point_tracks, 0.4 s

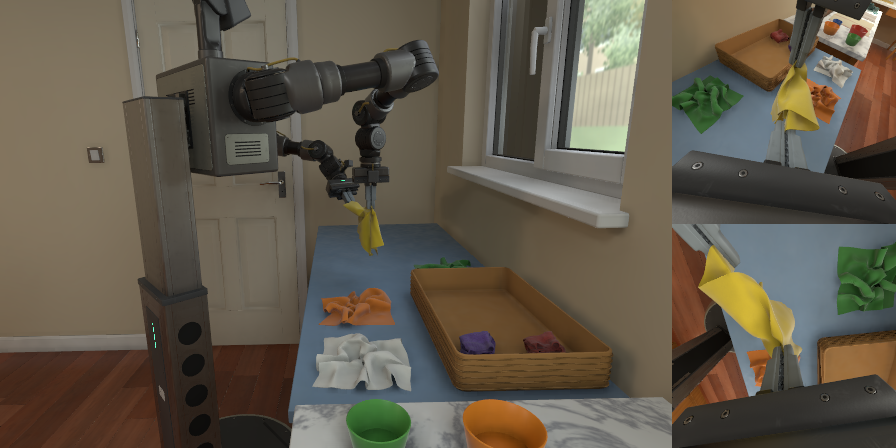R 111 -61 1314, 2 98 22, 99 -5 11, 3. L 59 -62 1435, 37 73 -58, -90 13 -41, 2. Base. Camera 1299, -2 -97 -22
0: (369.5, 166.3, 1.288)
1: (366.1, 204.1, 1.312)
2: (373.1, 203.8, 1.315)
10: (339.0, 182.2, 1.504)
11: (349.0, 205.5, 1.430)
12: (354.6, 204.8, 1.439)
base: (0.000, 0.000, 0.000)

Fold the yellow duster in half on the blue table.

0: (370.3, 172.6, 1.276)
1: (366.6, 209.9, 1.312)
2: (372.8, 209.7, 1.313)
10: (341.9, 167.6, 1.493)
11: (347.7, 195.2, 1.436)
12: (353.1, 194.7, 1.442)
